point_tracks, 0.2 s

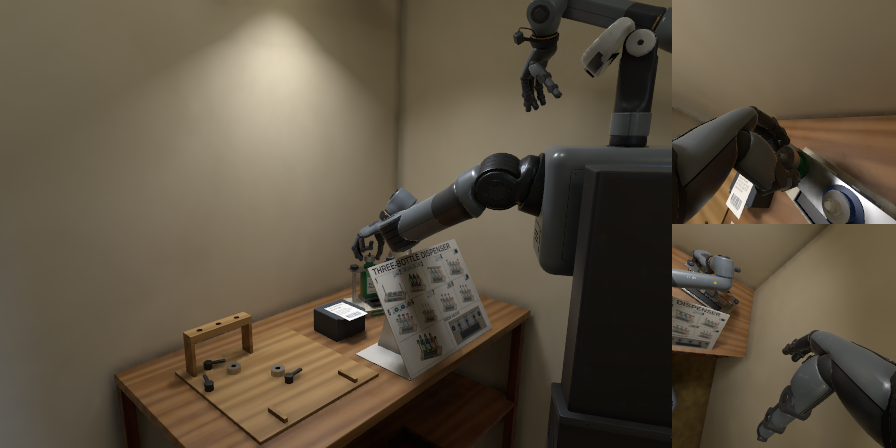R 540 -322 1210, 36 93 3, -11 1 99, 96, tips 17 -13 122, 29 106 123, 6 107 125, -18 107 121. L 113 109 1589, 0 97 23, 100 1 -6, 39, tips 17 -19 123, 26 -75 124, 6 -75 124, -13 -41 62. Base. Camera 653, -1 -97 -23
0: (526.6, 55.4, 1.206)
1: (555.7, 92.5, 1.152)
2: (530.9, 104.7, 1.267)
3: (0.017, -0.013, 0.122)
4: (0.029, 0.106, 0.123)
5: (0.006, 0.107, 0.125)
6: (-0.018, 0.107, 0.121)
10: (368.7, 220.6, 1.562)
11: (377.0, 255.1, 1.587)
12: (359.5, 254.8, 1.591)
13: (0.017, -0.019, 0.123)
14: (0.026, -0.075, 0.124)
15: (0.006, -0.075, 0.124)
16: (-0.013, -0.041, 0.062)
base: (0.000, 0.000, 0.000)

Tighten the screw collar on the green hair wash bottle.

0: (526.7, 55.4, 1.205)
1: (555.8, 92.6, 1.152)
2: (531.0, 104.8, 1.267)
4: (0.029, 0.106, 0.124)
10: (369.3, 220.4, 1.563)
11: (376.7, 253.9, 1.599)
12: (360.7, 255.6, 1.578)
16: (-0.013, -0.040, 0.066)
